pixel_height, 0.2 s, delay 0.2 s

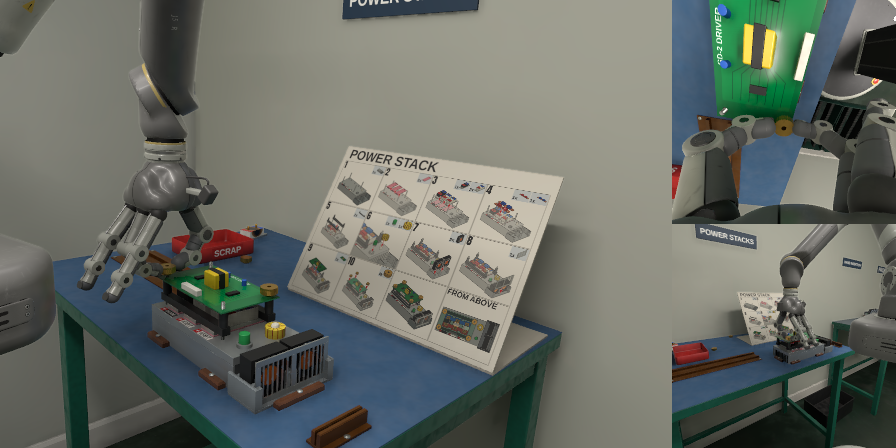R -248 287 802, 0 100 0, -59 0 -80, 19, tips 0 -22 157, 30 112 167, 0 20 159, -30 114 165. Base. Camera 391, 1 24 97, 100 -6 0

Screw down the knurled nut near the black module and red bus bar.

R166270104500575500485t500505497i500497502m500489495r500487508 B500500500
